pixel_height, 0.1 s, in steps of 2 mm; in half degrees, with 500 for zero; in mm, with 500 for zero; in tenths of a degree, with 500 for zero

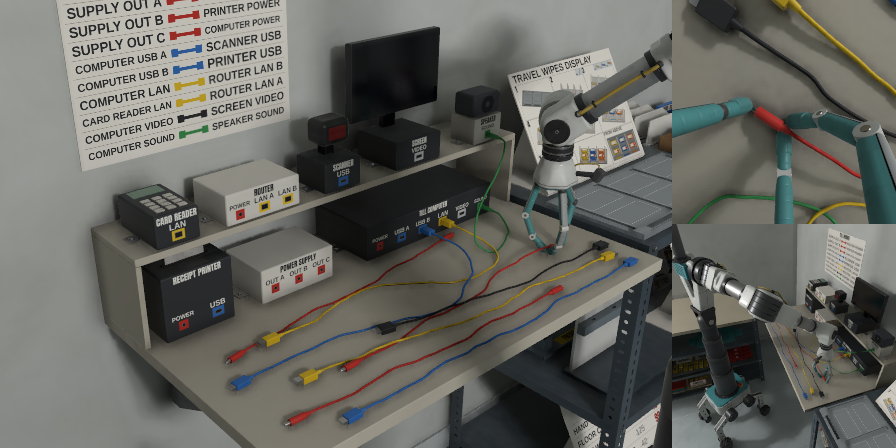R 436 758 1501, 4 100 3, -75 5 -67, 26, tips 0 -41 200, 7 4 200, -8 4 200. Base. Camera 1621, 0 42 91, 100 1 0

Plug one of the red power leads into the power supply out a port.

R549246431500500500497t500503497i500500500m500500500
